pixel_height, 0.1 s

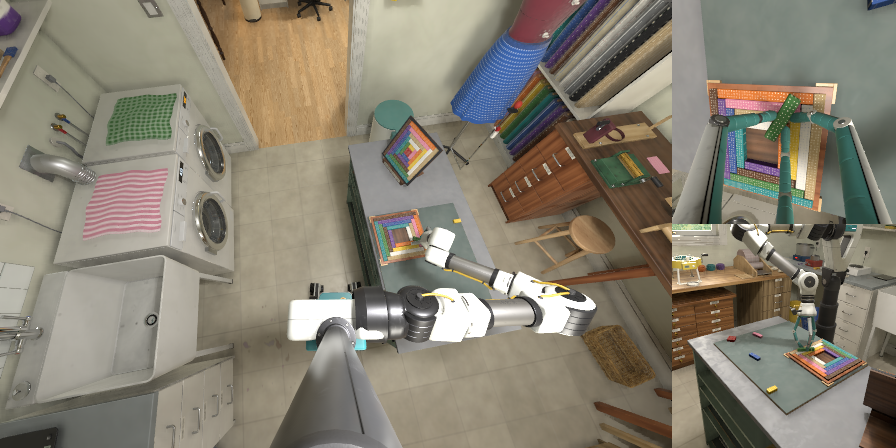R 421 1091 329, 9 96 26, -31 28 -91, 20, tips 0 -19 199, 12 10 198, -11 9 198. Base. Camera 1164, -1 93 36, 100 1 0

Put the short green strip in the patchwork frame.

R406232067508461499485t500507497i497494498m504495498 B500500500
